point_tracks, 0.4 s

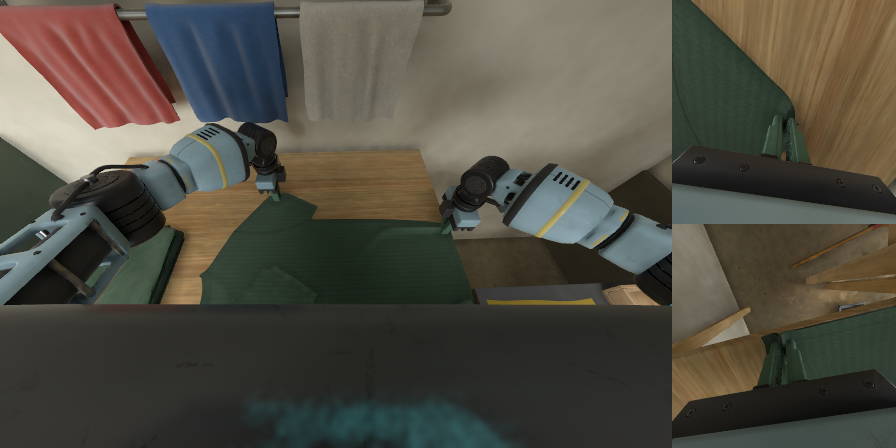R 317 11 654, 0 54 84, 1 84 -54, 8. L -190 -91 720, 1 53 85, 0 -85 53, 7. Base. Head 0 57. Camera 1352, 0 -54 -84
0: (463.4, 201.5, 0.552)
1: (442.2, 222.8, 0.661)
2: (444.8, 231.0, 0.646)
10: (265.9, 166.7, 0.618)
11: (276.5, 191.3, 0.727)
12: (275.3, 197.9, 0.712)
base: (0.000, 0.000, 0.000)
head: (0.001, 1.001)

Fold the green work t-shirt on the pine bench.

0: (463.3, 201.7, 0.553)
1: (442.4, 223.7, 0.661)
2: (444.5, 230.5, 0.648)
10: (266.0, 167.1, 0.619)
11: (276.4, 192.2, 0.727)
12: (275.4, 197.5, 0.715)
